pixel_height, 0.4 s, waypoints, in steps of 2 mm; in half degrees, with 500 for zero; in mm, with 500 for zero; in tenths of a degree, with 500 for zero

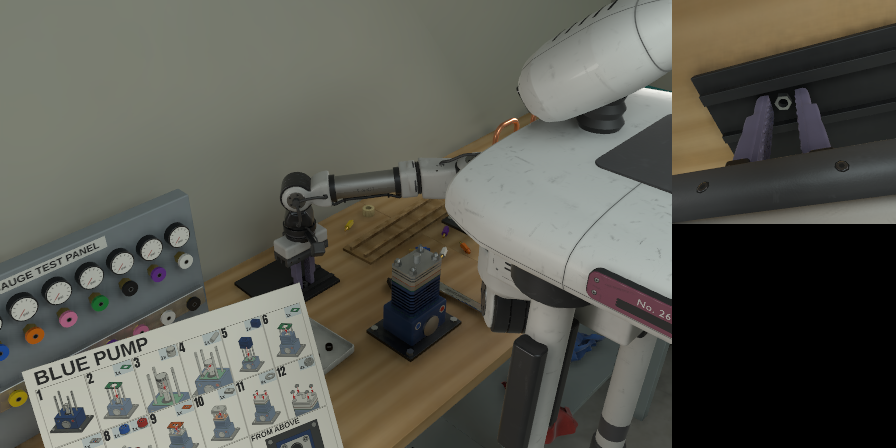R -102 907 1182, 0 100 0, -75 0 -66, 22. Base. Camera 1751, -2 54 84, 100 3 0

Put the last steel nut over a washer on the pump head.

R303279422500500500487 B500500500
